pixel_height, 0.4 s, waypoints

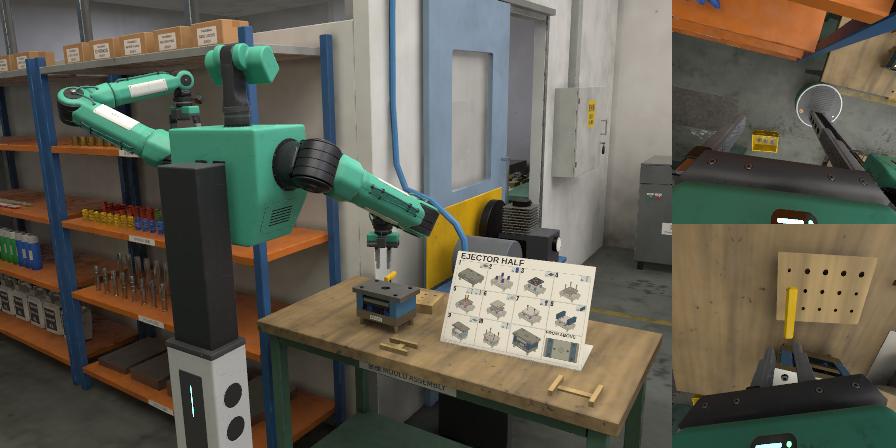R 150 603 2011, -1 100 0, 97 1 -26, 27. L -536 131 2058, 0 100 0, 82 0 -58, 110. Base. Camera 773, -1 22 98, 100 4 0

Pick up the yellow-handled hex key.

R388265157500525500500 L186140642500500500500 B500501500
